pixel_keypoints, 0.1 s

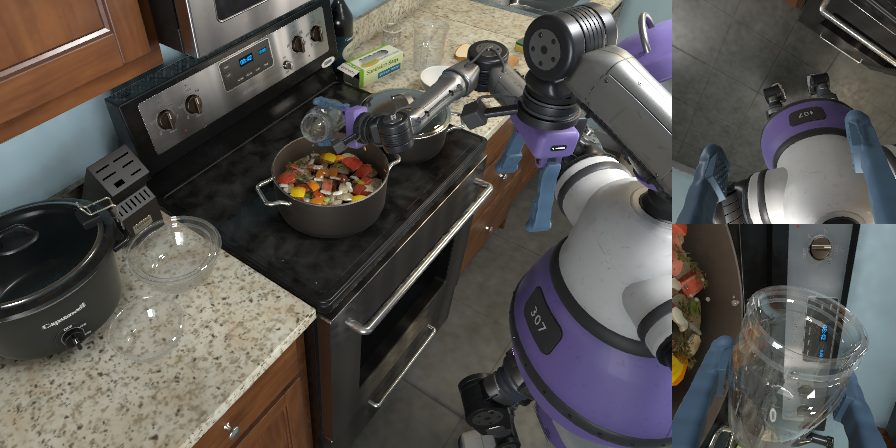R -32 -240 1278, -76 -22 61, -7 -90 -42, 83. L 245 -42 715, 1 71 70, -13 -70 70, 100. Camera 922, -1 -71 -70

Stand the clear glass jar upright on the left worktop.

R526345495486367487485316503 L708335500
